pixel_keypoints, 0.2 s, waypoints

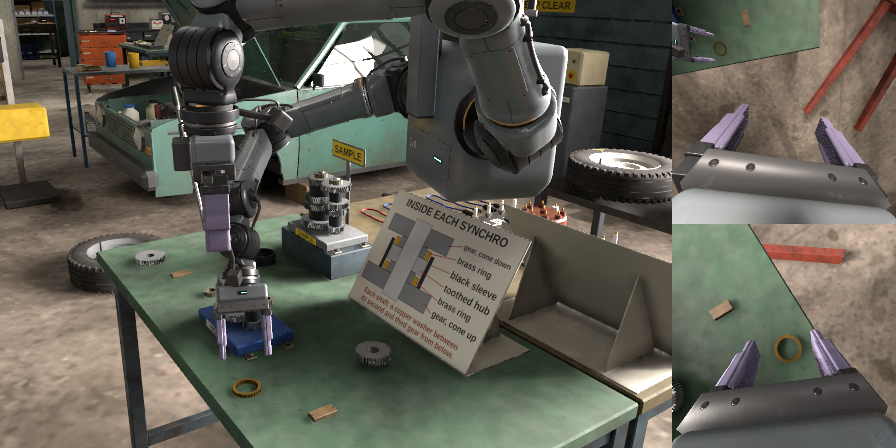R -170 239 1223, 9 98 -16, -98 6 -20, 73. L -153 3 825, -1 94 34, 22 33 -92, 94. Base. Camera 732, 1 -94 -34

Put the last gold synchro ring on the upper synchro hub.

R405609506434699507385707505 L375363500382526500377481500 B500500500
